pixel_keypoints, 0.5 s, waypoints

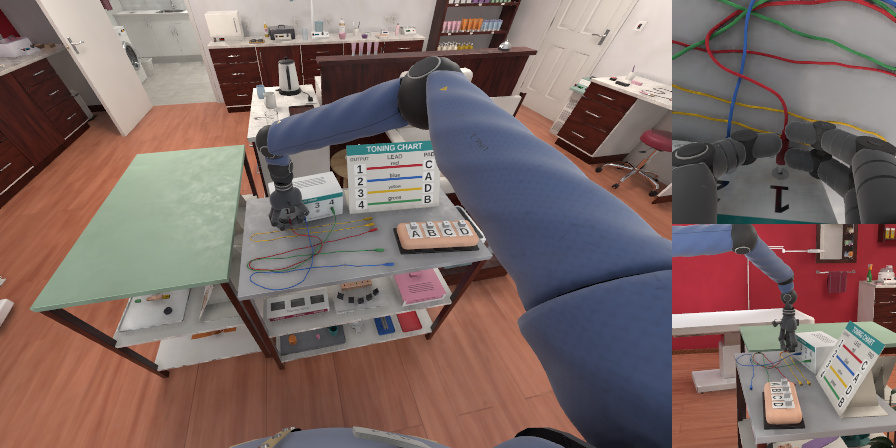R -175 2 977, -1 70 72, -93 26 -25, 2, tips 0 -14 159, 15 10 160, -15 12 160. Base. Camera 751, 0 -70 -72

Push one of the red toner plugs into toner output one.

R449462505455497503452497506t500510494i500493496m500491495 B500500500
